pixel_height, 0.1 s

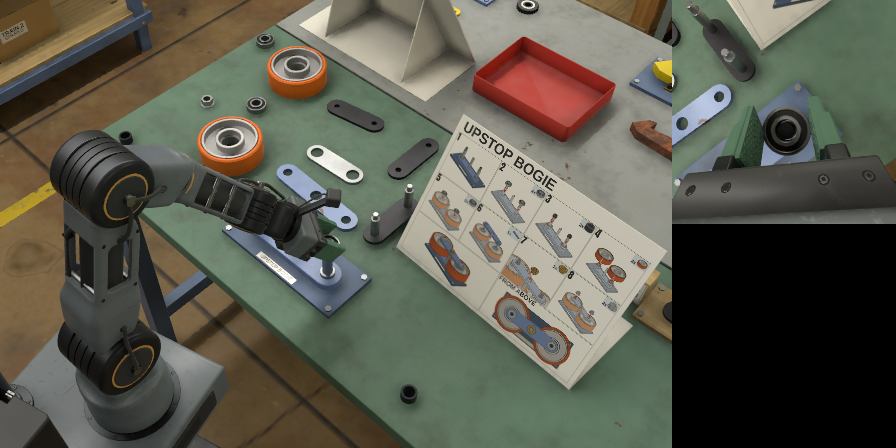R -15 1101 859, 68 71 20, 28 0 -96, 46. Base. Camera 1229, 0 78 63, 100 0 0

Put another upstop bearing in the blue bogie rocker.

R328241123500500500487
